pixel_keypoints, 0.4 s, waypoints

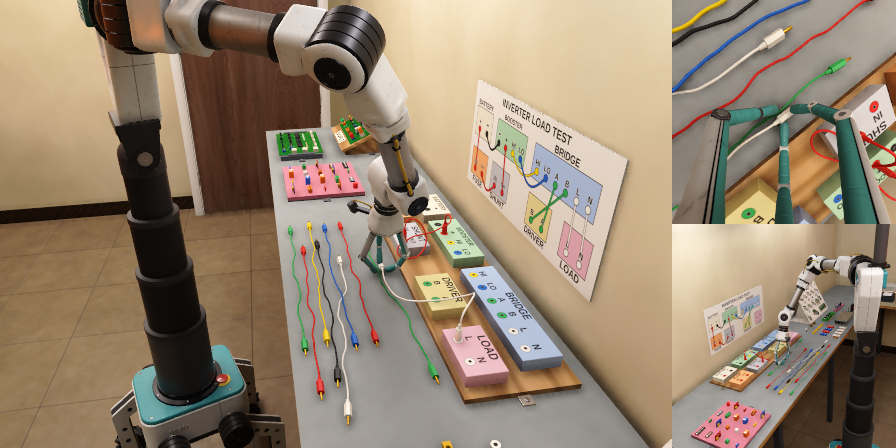R 111 104 1263, 0 69 72, 82 -41 40, 22, tips 0 -17 199, 15 9 199, -15 9 199. Base. Camera 703, -2 -88 -47

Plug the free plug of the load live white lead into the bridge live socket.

R547515502535568503551555505t500501500i500500501m501500500 B500500500
